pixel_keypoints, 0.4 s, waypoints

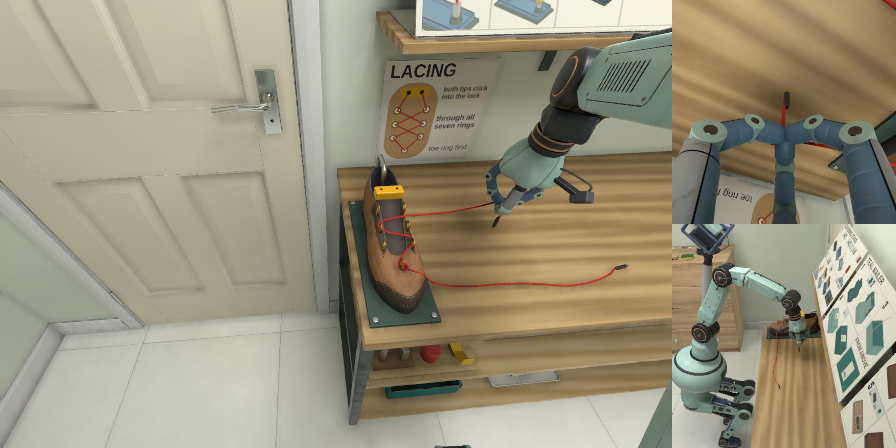R 325 -38 589, -3 57 82, -100 -1 -4, 0, tips 0 -8 134, 6 5 134, -5 4 133. Base. Head -5 46. Camera 1305, 0 -70 -72

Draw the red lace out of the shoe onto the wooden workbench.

R682437589658495573648496572t500506496i492494494m506496495 B500500500 E499500
